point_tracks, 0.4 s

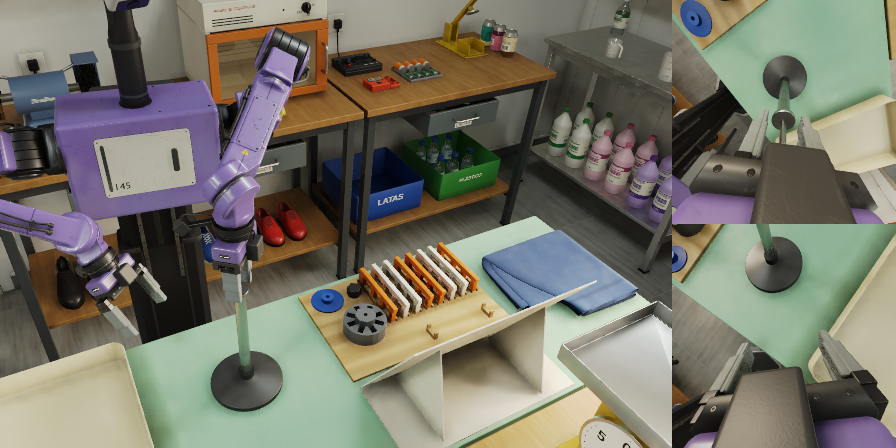R -392 183 1195, 50 78 37, -32 56 -76, 94. L -177 112 1061, -4 80 60, -20 58 -79, 44. Base. Camera 1006, 3 -80 -60
0: (105.8, 268.4, 1.151)
1: (159.0, 294.3, 1.239)
2: (127.3, 332.2, 1.152)
10: (233.2, 232.4, 0.989)
11: (231.8, 296.4, 1.036)
12: (243.5, 273.1, 1.086)
base: (0.000, 0.000, 0.000)

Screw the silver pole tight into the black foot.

0: (105.8, 268.3, 1.151)
1: (159.0, 294.2, 1.239)
2: (127.3, 332.1, 1.152)
10: (233.5, 233.9, 0.991)
11: (244.7, 296.7, 1.042)
12: (231.3, 275.4, 1.085)
